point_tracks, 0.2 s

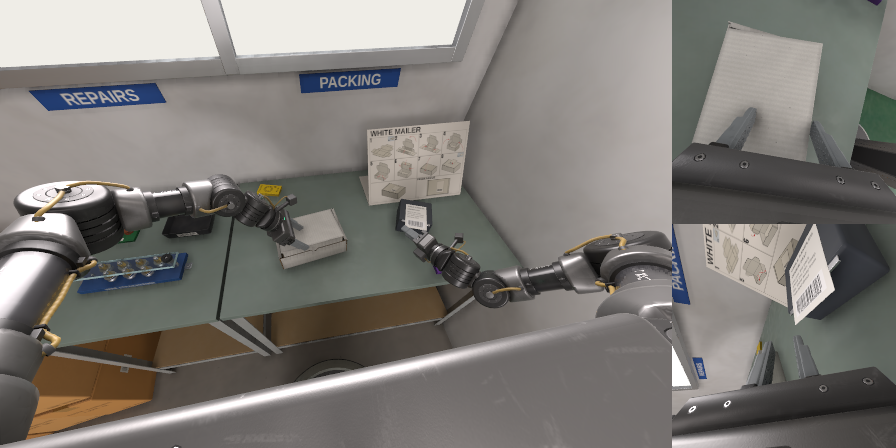R 243 27 762, -44 -47 76, 55 53 64, 27. L -113 43 742, 53 40 75, 31 73 -61, 75. Base. Head -10 52. Camera 715, 0 -62 -79
0: (433.9, 250.9, 0.670)
1: (404.0, 227.4, 0.747)
2: (408.8, 234.4, 0.777)
10: (274.3, 221.4, 0.653)
11: (304.2, 247.3, 0.714)
12: (297.9, 225.3, 0.771)
base: (0.000, 0.000, 0.000)
head: (-0.176, 0.909)

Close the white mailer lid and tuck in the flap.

0: (440.0, 254.6, 0.673)
1: (411.3, 228.9, 0.748)
2: (413.9, 237.3, 0.779)
10: (275.2, 223.6, 0.666)
11: (304.3, 249.2, 0.725)
12: (298.3, 228.4, 0.783)
